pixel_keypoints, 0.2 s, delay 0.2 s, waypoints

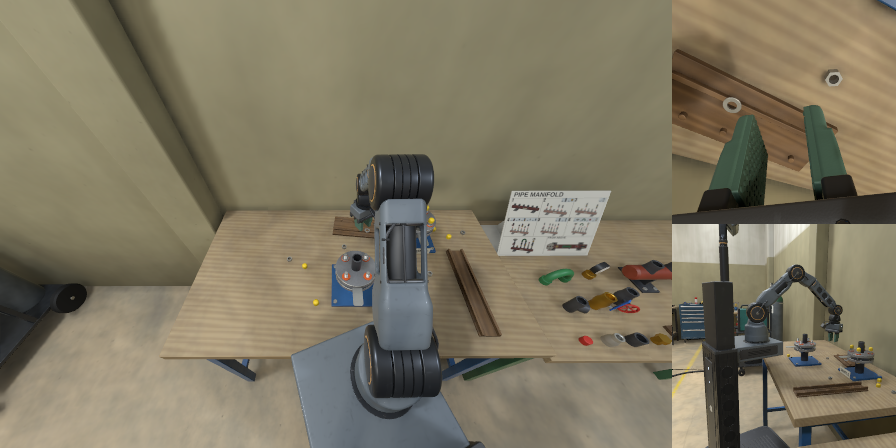R 104 -1 865, 0 68 73, -83 41 -38, 28. Base. Head -21 48. Camera 1610, 0 -67 -74

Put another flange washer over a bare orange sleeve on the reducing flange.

R525456628527485612518490620 B500500500
